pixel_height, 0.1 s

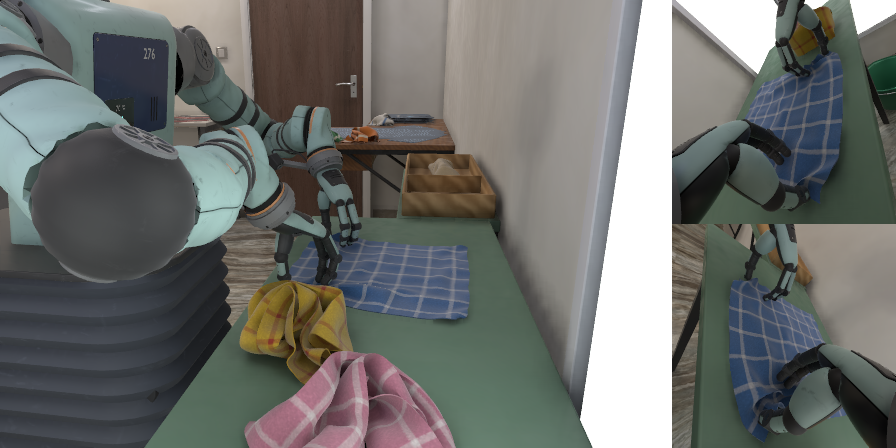R -46 277 647, 0 100 0, 84 0 54, 38, tips 13 14 104, 18 64 105, 4 65 105. L -3 276 836, 0 100 0, -56 0 83, 38, tips 13 -14 104, 18 -65 105, 3 -65 105. Base. Camera 297, 0 29 96, 100 1 0

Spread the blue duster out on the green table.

R305284013500500500501t500500500i500500500m500500500 L336239014500500500499t500500500i499500500m500500500 B500500500
